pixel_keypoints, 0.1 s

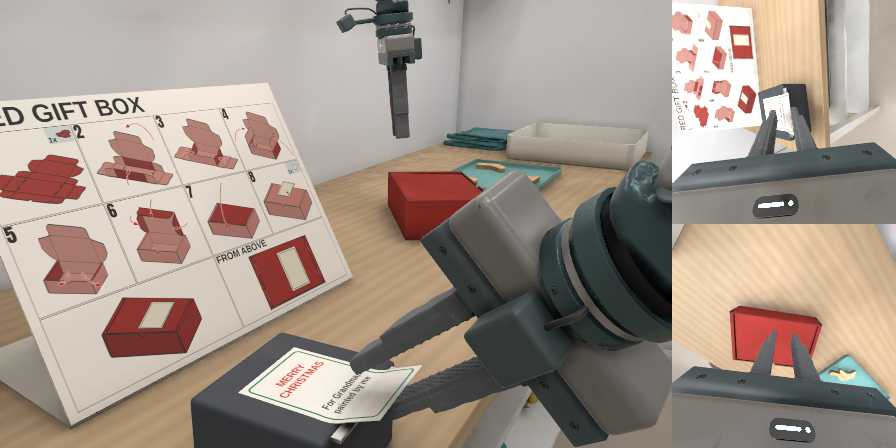R 119 -172 1080, 10 95 29, -5 -29 96, 27. L 36 105 403, -51 45 73, 59 80 -9, 26. Base. Camera 315, 0 -96 -29

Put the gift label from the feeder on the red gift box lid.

R559258500 L683634494564741498546705493 B500500500
